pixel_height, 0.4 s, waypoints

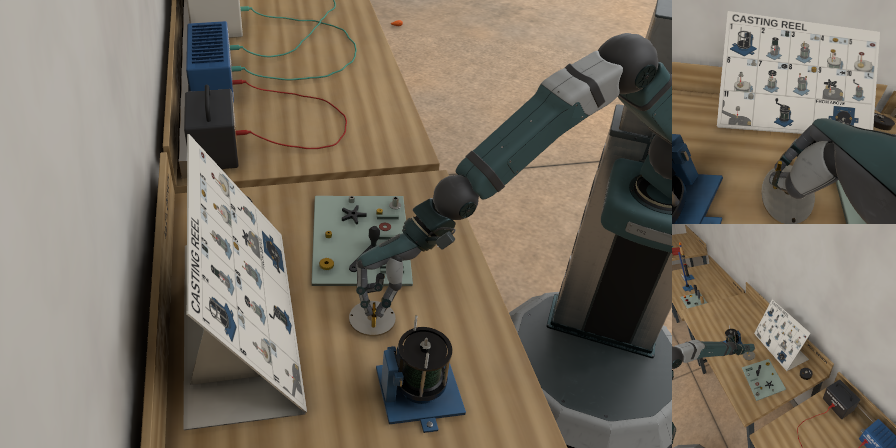R 68 921 821, -11 83 -55, -98 0 19, 0, tips 15 38 124, 16 55 125, 6 44 64. Base. Camera 969, 0 66 75, 100 0 0

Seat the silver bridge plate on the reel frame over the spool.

R374308048524478498500t501512496i501489495m500501500 B500500500
